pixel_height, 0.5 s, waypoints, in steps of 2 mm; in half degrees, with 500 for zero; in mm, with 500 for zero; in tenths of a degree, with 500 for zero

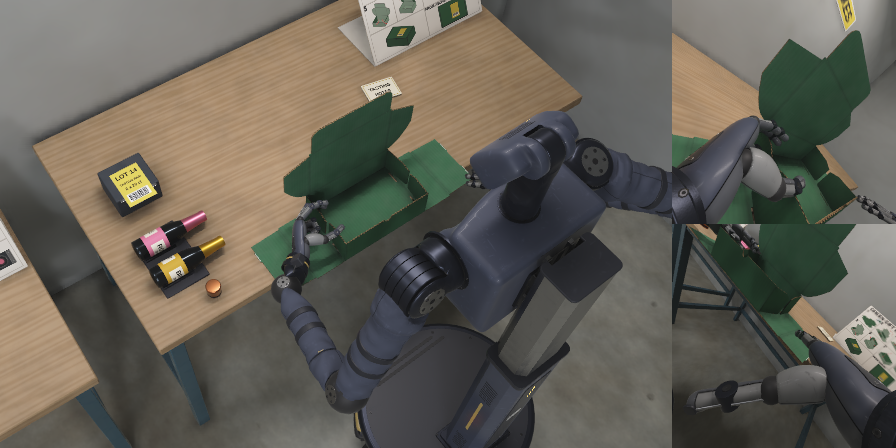R 490 1713 1107, -24 96 11, -86 -26 43, 96, tips 98 -20 82, 27 143 97, 4 153 102, -18 144 98, -39 125 83. L 47 1638 1005, 82 10 56, 55 14 -83, 59, tips 22 -11 124, 24 -86 125, 8 -86 125, -10 -41 65, -21 -39 59. Base. Camera 2502, 3 86 52, 100 -4 0

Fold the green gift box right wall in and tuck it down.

R500210382503498504500t517508474i500499500m500500500r500500500l500500500 L330218430500500500503t494502501i500500500m499500500r500500500l500500500 B500500500
